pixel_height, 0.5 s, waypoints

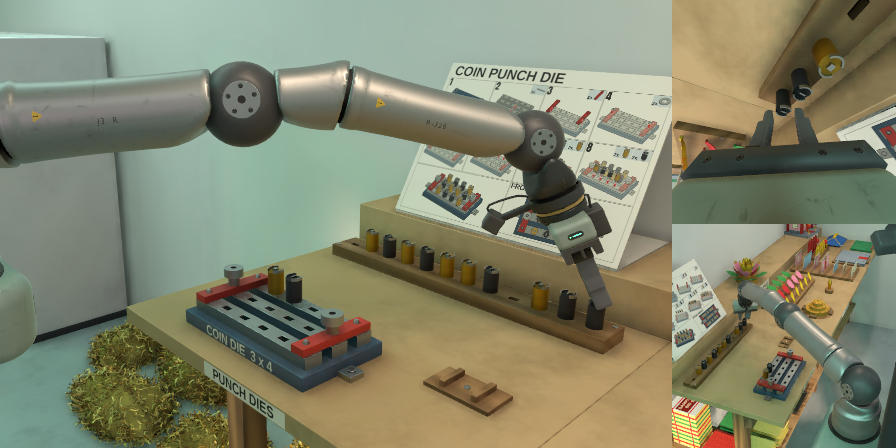R 351 336 800, 46 89 -7, 15 0 99, 30. Base. Camera 405, 0 29 96, 100 -1 0

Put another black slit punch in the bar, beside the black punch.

R595305050500500500499
